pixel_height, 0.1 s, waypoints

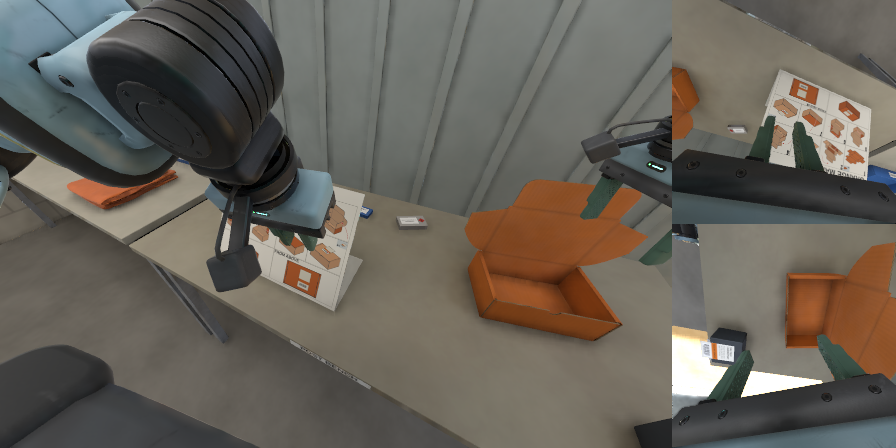R 412 217 241, 17 99 0, 0 0 100, 84. L -51 213 223, 11 93 36, -96 0 29, 24. Base. Camera 534, 0 64 77, 100 0 0

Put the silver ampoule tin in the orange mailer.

R618230318500500500500 L297237321499500500500 B512512501
